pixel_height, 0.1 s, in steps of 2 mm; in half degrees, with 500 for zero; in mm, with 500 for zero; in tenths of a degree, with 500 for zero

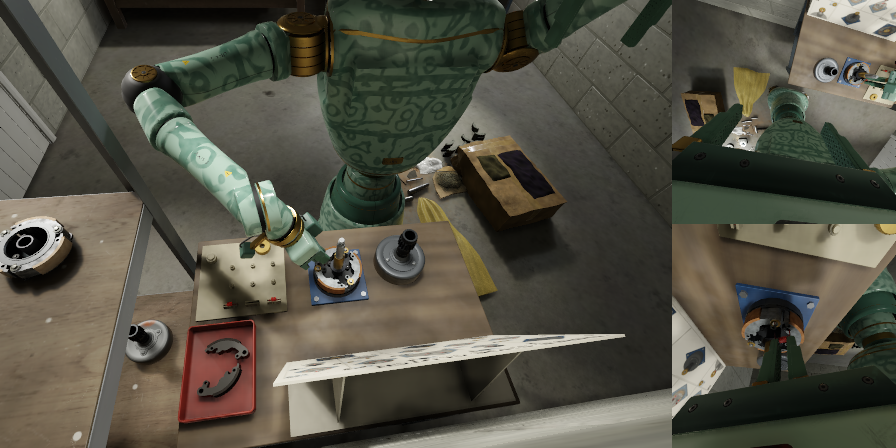R 5 594 323, 48 87 10, -47 16 87, 10. L 365 205 461, 0 100 -3, -99 -1 -14, 110. Base. Camera 1527, 5 83 56, 100 -6 0

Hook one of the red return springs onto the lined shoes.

R320254466500500500490 L594034661 B500500500
